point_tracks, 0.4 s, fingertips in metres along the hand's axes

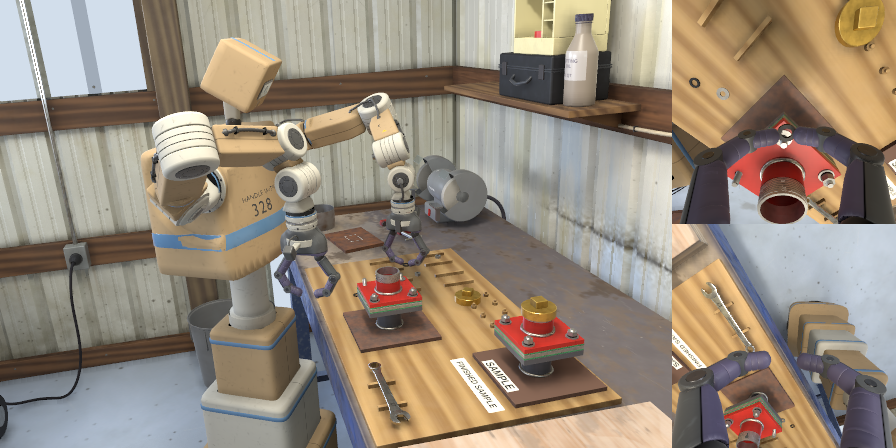R -54 144 1159, 7 94 32, -95 -4 32, 24, tips 0 -21 130, 0 20 130. L 179 107 1518, 7 95 31, 86 10 -49, 13, tips 0 17 131, 0 -12 131. Base. Camera 740, -7 -95 -32
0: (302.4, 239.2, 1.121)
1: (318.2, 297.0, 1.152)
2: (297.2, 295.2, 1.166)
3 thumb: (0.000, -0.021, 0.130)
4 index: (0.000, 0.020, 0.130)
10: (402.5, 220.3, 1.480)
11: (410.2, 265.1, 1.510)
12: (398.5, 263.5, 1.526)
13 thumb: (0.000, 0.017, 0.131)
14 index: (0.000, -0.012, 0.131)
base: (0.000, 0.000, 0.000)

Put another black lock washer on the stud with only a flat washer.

0: (302.6, 239.1, 1.121)
1: (318.4, 296.9, 1.152)
2: (297.4, 295.1, 1.166)
10: (397.3, 214.5, 1.454)
11: (402.4, 260.0, 1.486)
12: (395.4, 258.8, 1.497)
13 thumb: (0.000, 0.012, 0.128)
14 index: (0.000, -0.003, 0.126)
